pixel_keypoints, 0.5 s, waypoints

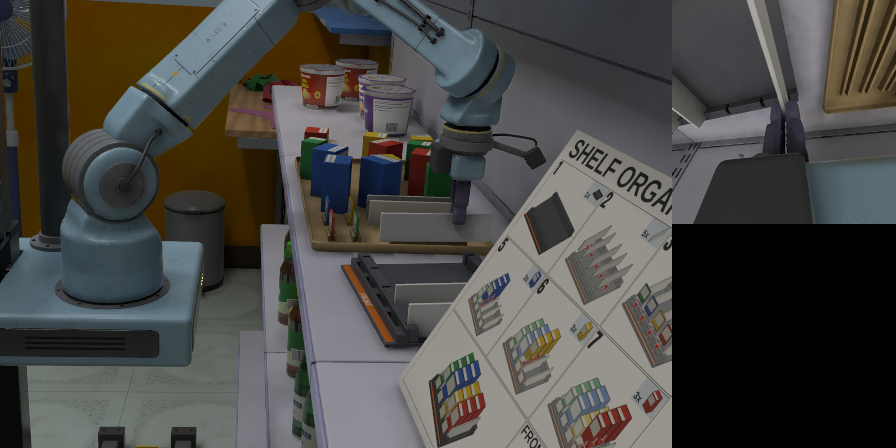R 164 -14 1129, -6 95 32, -16 -32 93, 3. Base. Camera 413, 6 -95 -31

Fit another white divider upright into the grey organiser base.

R643394409634539413629532410 B500500500
